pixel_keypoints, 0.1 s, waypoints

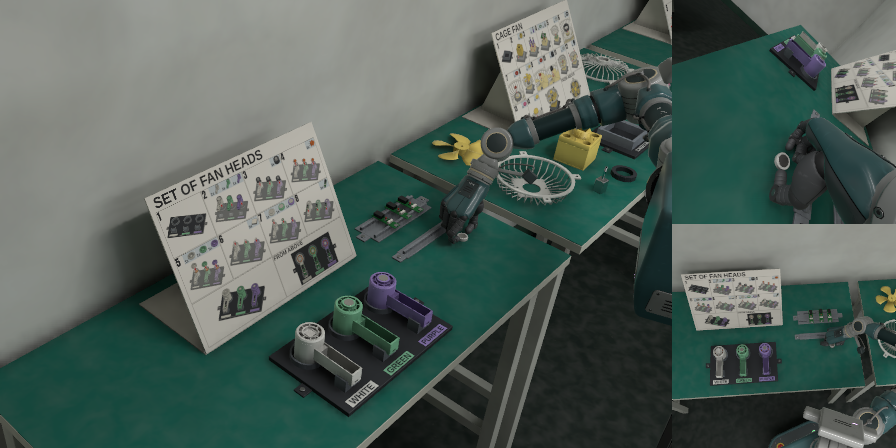R 280 33 1800, -8 81 58, -65 39 -65, 18, tips 17 24 106, 17 70 107, 6 43 74, -10 41 66, -21 39 60. Base. Camera 1035, 7 -82 -57

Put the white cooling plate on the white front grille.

R633456501627517500619525502t500500500i500500500m500500500r500500500l500500500 B500500500
